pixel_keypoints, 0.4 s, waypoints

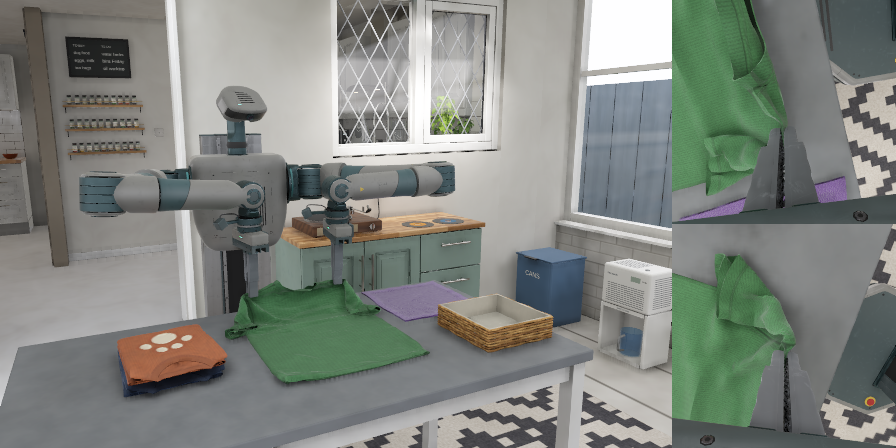R -222 179 1416, 1 98 19, -54 -15 83, 2. L 3 157 1518, 0 98 22, -29 -21 94, 3. Base. Camera 517, -1 -98 -19

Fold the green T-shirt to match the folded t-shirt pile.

R411555528414619530412618525 L496540524495598523496600528
